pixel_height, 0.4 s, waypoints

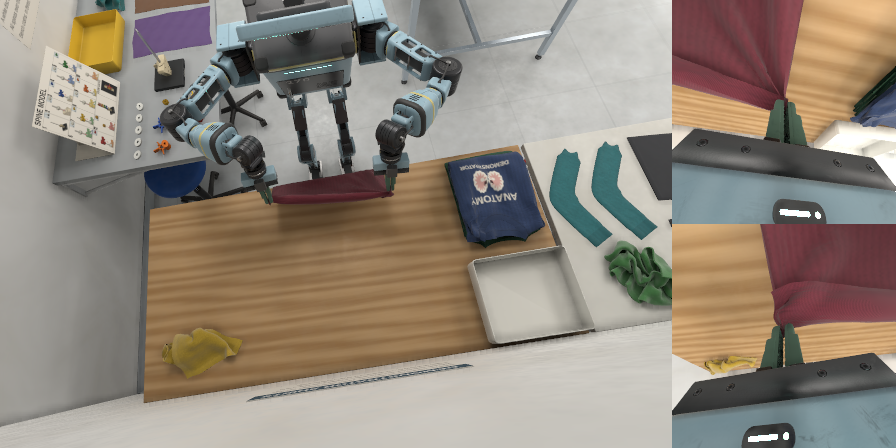R -330 1078 465, 8 92 -39, 97 2 25, 5. L 93 1072 495, 3 92 -39, 100 0 6, 3. Base. Camera 1270, -8 94 32, 100 9 0

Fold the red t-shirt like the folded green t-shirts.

R272216152496500499501 L392205151495500500497
